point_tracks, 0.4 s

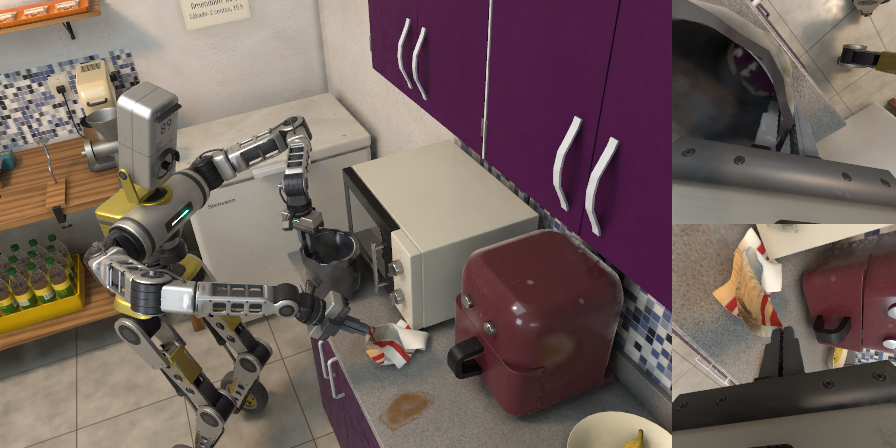R 63 248 1398, 84 37 40, 53 -74 -42, 2. L -79 65 1701, 15 82 56, -81 -22 54, 15. Camera 1163, -10 -80 -59
0: (318.5, 312.1, 1.349)
1: (359.1, 331.1, 1.402)
2: (364.2, 325.0, 1.393)
10: (300.0, 211.1, 1.634)
11: (302.7, 244.3, 1.710)
12: (312.2, 247.2, 1.692)

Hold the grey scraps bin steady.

0: (318.6, 311.7, 1.280)
1: (364.4, 334.6, 1.315)
2: (369.8, 328.0, 1.302)
10: (300.6, 212.2, 1.629)
11: (303.7, 245.7, 1.704)
12: (312.5, 248.4, 1.687)
